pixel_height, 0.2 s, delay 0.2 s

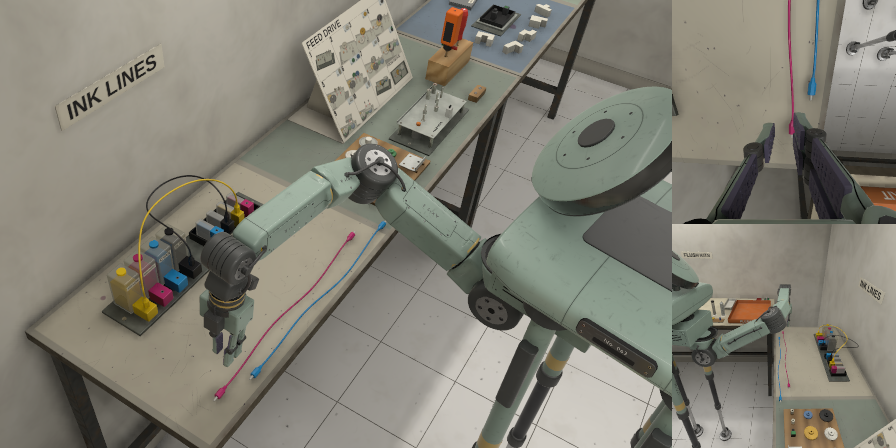R -144 1094 768, -7 100 -3, 86 4 -51, 22. Base. Camera 1192, 4 70 71, 100 -6 0

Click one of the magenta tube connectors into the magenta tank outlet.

R221366076489500500500 B500500500
